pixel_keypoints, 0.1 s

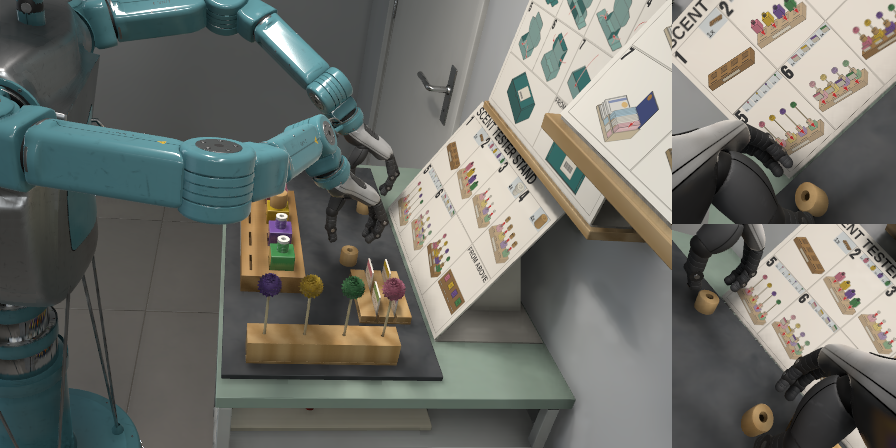R 27 19 1221, -14 85 51, 95 -3 32, 51, tips 15 14 124, 24 80 125, 7 80 125. L 67 -78 1394, -13 84 52, -98 -5 -17, 51, tips 15 -14 124, 24 -80 125, 7 -80 125. Base. Camera 715, 13 -85 -52

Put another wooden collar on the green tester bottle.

R525428503498515504532513502t500500500i500500500m500500500 L540364500515441500546444499t500500500i500499500m499500500
